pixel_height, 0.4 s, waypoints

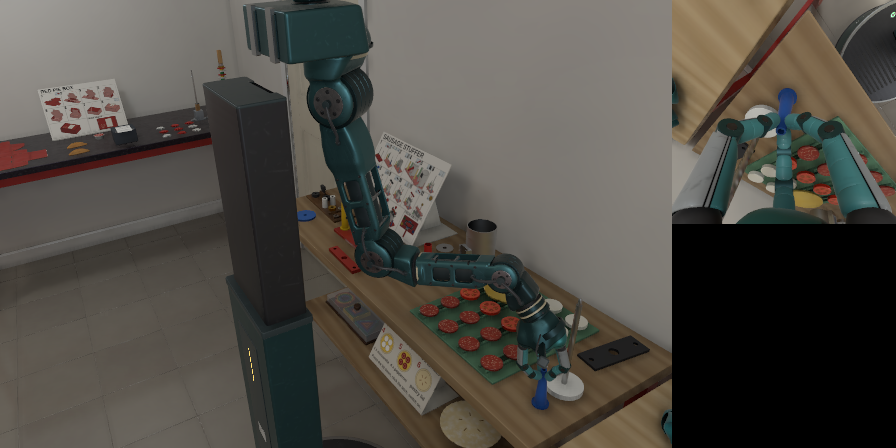R 391 809 842, 17 99 4, -69 9 72, 7, tips 0 -14 152, 9 5 152, -10 6 152. Base. Camera 906, -2 46 89, 100 5 0

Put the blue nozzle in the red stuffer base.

R532345138500493500493t500512494i484491489m515492491 B500500500
